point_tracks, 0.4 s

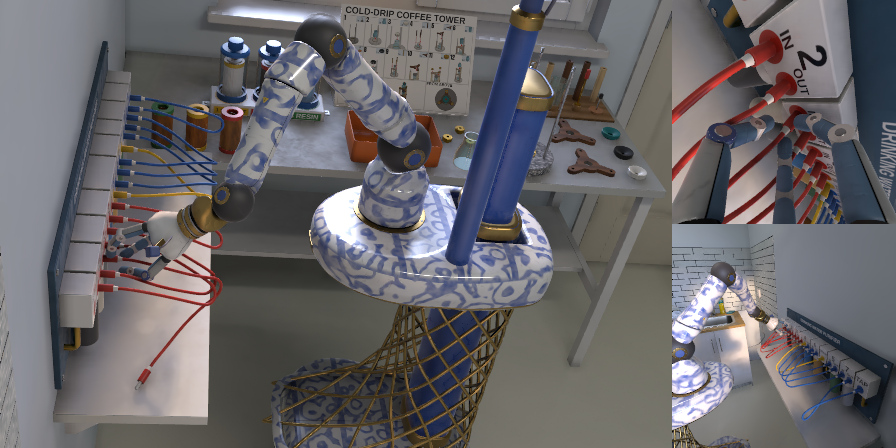R -391 63 1618, -85 41 34, -33 -91 27, 24, tips 0 -21 147, 19 11 148, -14 9 145. Base. Camera 1253, 14 -79 -59
0: (173.1, 230.8, 1.577)
1: (124.9, 268.4, 1.612)
2: (118.6, 246.4, 1.624)
3: (0.000, -0.021, 0.147)
4: (0.019, 0.011, 0.148)
5: (-0.014, 0.009, 0.145)
base: (0.000, 0.000, 0.000)

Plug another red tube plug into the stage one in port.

0: (179.7, 221.5, 1.543)
1: (139.6, 263.4, 1.593)
2: (131.4, 240.8, 1.605)
3: (0.000, -0.020, 0.147)
4: (0.015, 0.009, 0.147)
5: (-0.022, 0.011, 0.149)
